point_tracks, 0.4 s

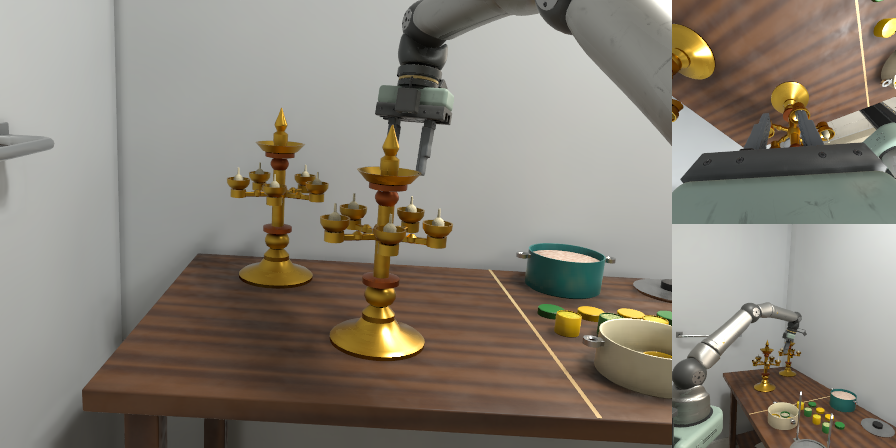R 109 -91 993, -15 99 2, 90 14 -41, 40. Base. Camera 376, 5 -97 -23
0: (416.1, 89.2, 0.991)
1: (386.7, 163.0, 1.005)
2: (422.7, 167.0, 0.980)
base: (0.000, 0.000, 0.000)

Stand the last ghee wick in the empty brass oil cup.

0: (418.7, 88.4, 0.992)
1: (389.3, 162.1, 1.008)
2: (425.3, 166.2, 0.983)
